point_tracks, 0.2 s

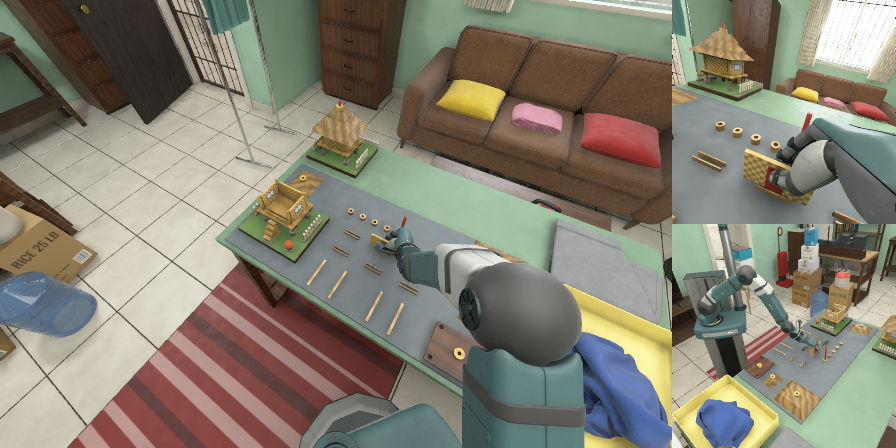R 166 62 852, -37 24 90, 56 -72 42, 1, tips 15 37 124, 22 53 126, 4 53 126. Base. Head 72 54. Camera 800, -1 -58 -82
0: (408.6, 234.7, 0.744)
1: (384.1, 244.3, 0.848)
2: (387.1, 239.5, 0.857)
3: (0.015, 0.037, 0.124)
4: (0.022, 0.053, 0.126)
5: (0.004, 0.053, 0.126)
base: (0.000, 0.000, 0.000)
head: (1.248, 0.949)

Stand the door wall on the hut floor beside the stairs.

0: (406.4, 228.7, 0.725)
1: (381.2, 239.4, 0.828)
2: (384.1, 234.7, 0.836)
3: (0.016, 0.050, 0.120)
4: (0.021, 0.046, 0.123)
5: (0.005, 0.048, 0.123)
